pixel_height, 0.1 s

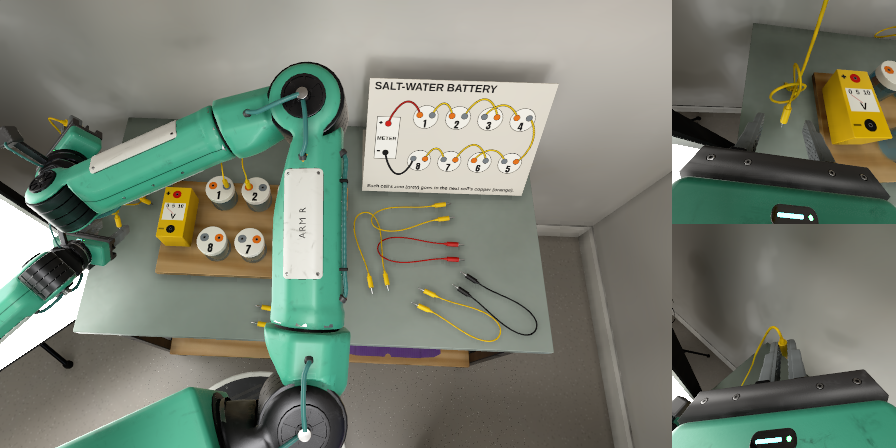R -453 656 448, -35 39 85, 70 -50 51, 11. L -517 970 384, 13 67 73, 98 1 -18, 55. Base. Camera 1062, 1 93 38, 100 -1 0

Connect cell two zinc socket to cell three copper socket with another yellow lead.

R071126407500500500489 L110227092 B500500500
